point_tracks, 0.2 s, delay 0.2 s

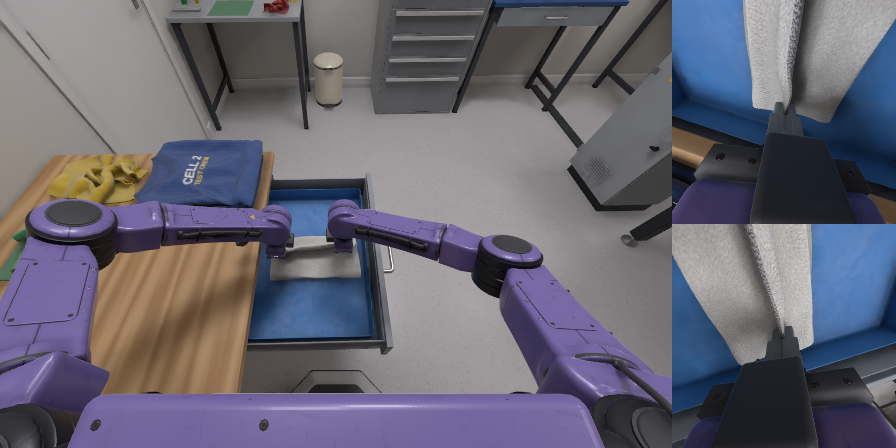R 18 65 842, -1 37 93, -3 -93 37, 5. L -174 78 827, -14 36 92, 1 93 -37, 5. Base. Head 0 56. Camera 1483, 0 -56 -83
0: (342.1, 230.9, 0.730)
1: (340.9, 247.8, 0.838)
2: (340.6, 240.2, 0.847)
10: (275.3, 236.2, 0.717)
11: (277.4, 252.7, 0.823)
12: (278.0, 244.9, 0.832)
base: (0.000, 0.000, 0.000)
head: (0.000, 0.976)

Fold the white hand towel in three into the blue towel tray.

0: (342.4, 239.5, 0.730)
1: (341.2, 253.4, 0.840)
2: (340.9, 247.1, 0.847)
10: (275.7, 247.0, 0.718)
11: (277.6, 260.1, 0.826)
12: (278.1, 253.6, 0.833)
